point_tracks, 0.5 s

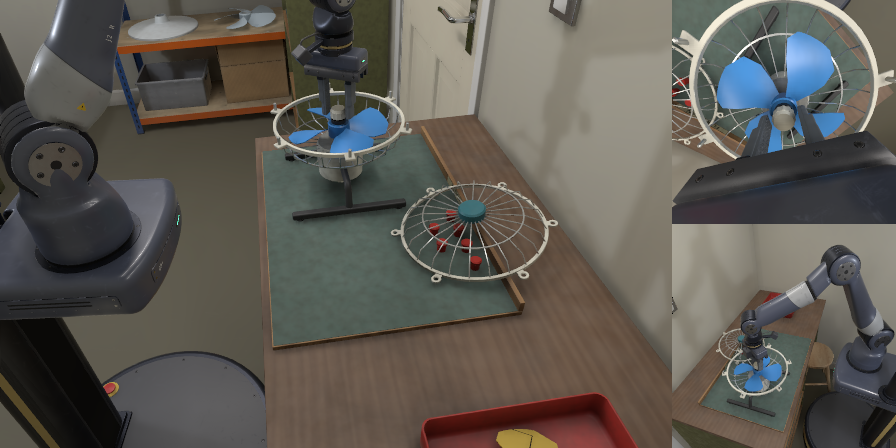R 4 -225 998, 5 77 64, -90 -24 36, 40. Base. Camera 1465, -4 -77 -64
0: (334.0, 48.4, 0.922)
1: (350.9, 111.1, 0.987)
2: (323.3, 106.2, 1.009)
base: (0.000, 0.000, 0.000)

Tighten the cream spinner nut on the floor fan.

0: (334.3, 49.0, 0.921)
1: (349.4, 104.4, 1.011)
2: (324.4, 113.7, 0.986)
